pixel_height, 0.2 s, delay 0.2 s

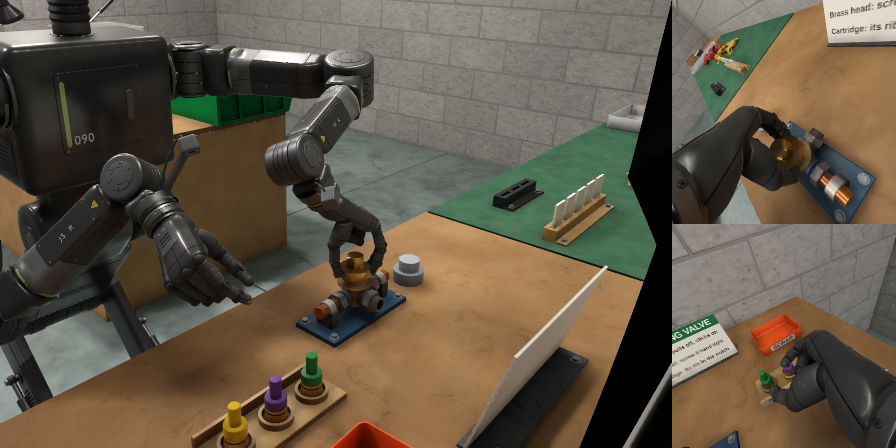R -115 401 688, 76 64 5, 6 0 -100, 19, tips 15 23 124, 15 70 125, 6 44 75, -10 40 66, -22 39 59. L 44 469 882, 0 100 0, -92 0 -39, 46, tips 16 -15 125, 24 -76 126, 6 -76 126, -10 -42 56, -22 -42 51. Base. Camera 563, 1 40 91, 100 -2 0

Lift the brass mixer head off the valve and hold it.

R243287161500500500501t500500500i500500500m500499500r500500501l500500500 L354264097500421499486t499474494i498515497m500515495r500499500l501501500 B500500500
